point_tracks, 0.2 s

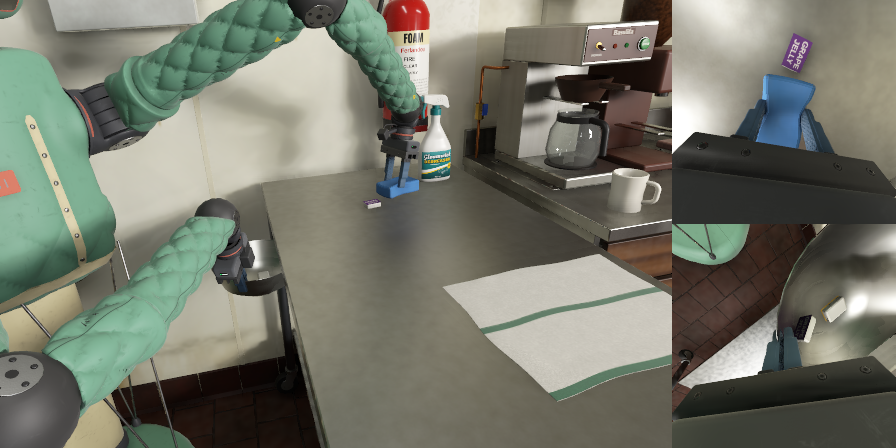R -216 142 1032, 11 72 68, 8 -69 72, 3. L 168 -123 1271, -11 95 30, -53 -31 79, 50. Camera 1366, -6 -91 -40
0: (228.1, 248.9, 0.950)
1: (240.9, 288.1, 1.024)
2: (243.2, 280.3, 1.040)
10: (400.2, 137.7, 1.234)
11: (386.1, 177.1, 1.298)
12: (401.6, 182.8, 1.243)

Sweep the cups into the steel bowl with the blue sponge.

0: (227.8, 248.9, 0.948)
1: (240.9, 287.3, 1.024)
2: (242.9, 280.5, 1.038)
10: (402.3, 136.9, 1.237)
11: (388.5, 176.3, 1.301)
12: (403.9, 181.9, 1.247)
